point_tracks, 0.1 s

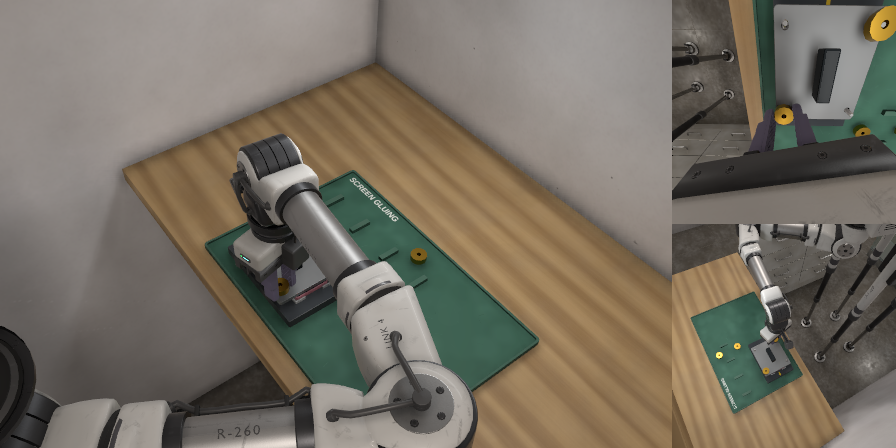R -79 85 965, -1 69 73, 64 -55 53, 25. Base. Camera 819, 1 -68 -73
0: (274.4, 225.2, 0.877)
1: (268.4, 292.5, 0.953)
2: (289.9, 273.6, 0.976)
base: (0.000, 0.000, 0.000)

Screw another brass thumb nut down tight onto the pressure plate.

0: (274.7, 225.5, 0.880)
1: (266.5, 286.8, 0.962)
2: (292.2, 279.0, 0.972)
